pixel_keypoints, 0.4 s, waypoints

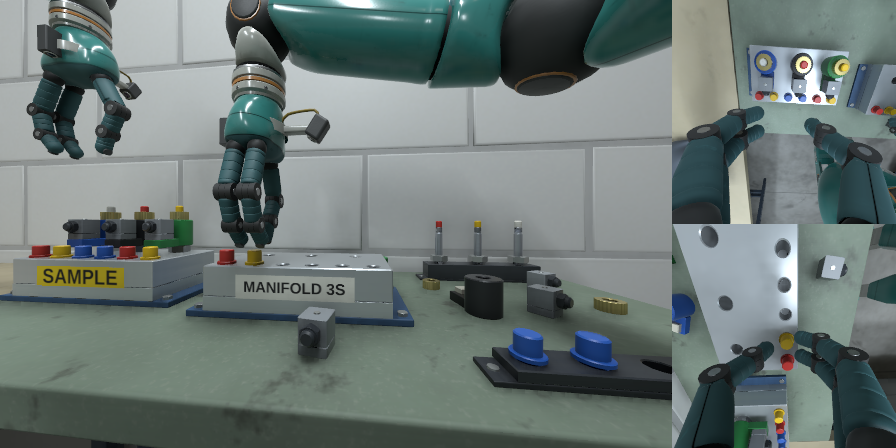R -90 9 263, -1 100 0, -10 0 -99, 22, tips 0 -20 146, 12 19 147, -12 19 147. L -357 -113 318, 1 100 1, 99 -1 -10, 44, tips 0 32 146, 12 -30 147, -12 -30 147. Base. Head 6 0. Camera 105, 0 -100 0

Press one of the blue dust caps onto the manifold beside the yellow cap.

R484324358487500378479500334t500500500i500500500m500500500 L248253500271378499229381501t500500500i500500500m500500500 B500500500 E500500
